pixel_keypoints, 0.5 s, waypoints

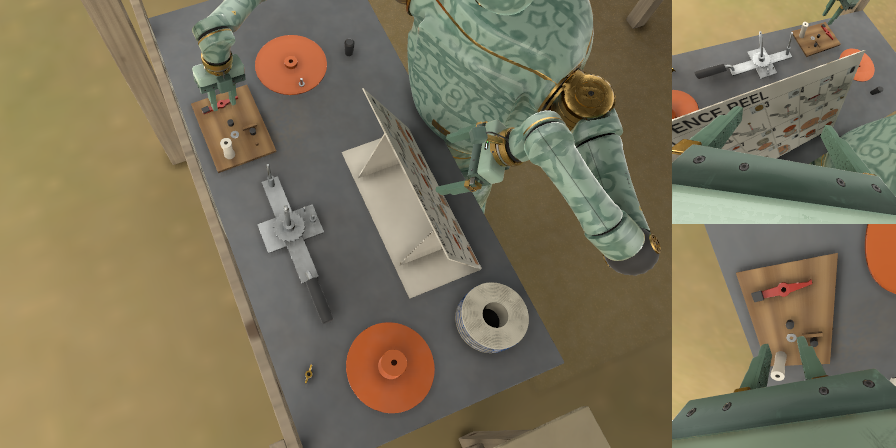R -280 -302 1366, -8 50 86, 88 -37 30, 37. L 225 -121 1098, -64 12 76, 25 -90 35, 110. Base. Camera 1276, 2 -36 -93

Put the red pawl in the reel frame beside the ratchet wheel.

R372254508369297520390307503 L662388500 B500500500
